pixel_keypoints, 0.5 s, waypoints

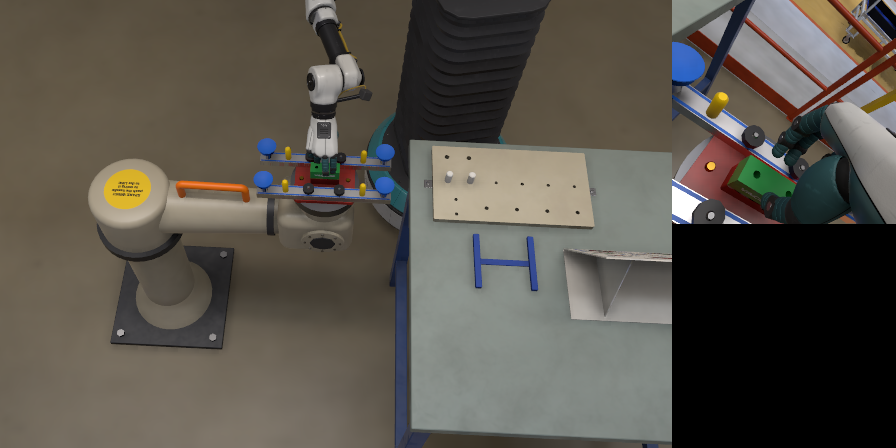R -18 -159 1860, -1 46 89, -1 89 -46, 34, tips 15 22 124, 23 71 126, 7 70 125, -10 41 58, -22 40 52. Base. Camera 2524, 2 -47 -88

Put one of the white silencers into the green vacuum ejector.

R560358494550386494562413494t500500500i500502499m500501500r500499507l500499506 B500500500
